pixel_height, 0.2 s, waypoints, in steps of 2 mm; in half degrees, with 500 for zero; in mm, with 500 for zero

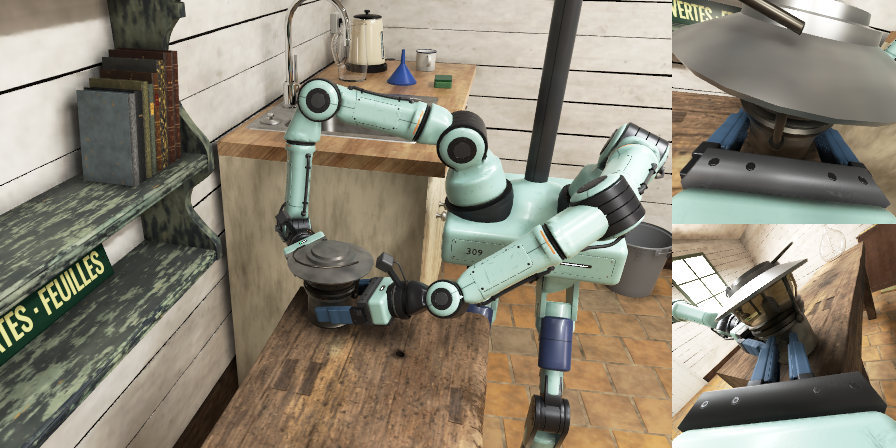R -27 601 999, 29 0 -96, -90 35 -28, 17. L -2 616 932, -89 26 37, 38 0 92, 86. Camera 1401, 0 44 90, 100 -1 0

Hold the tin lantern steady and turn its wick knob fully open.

R320275400500500499521 L332300392500501500508
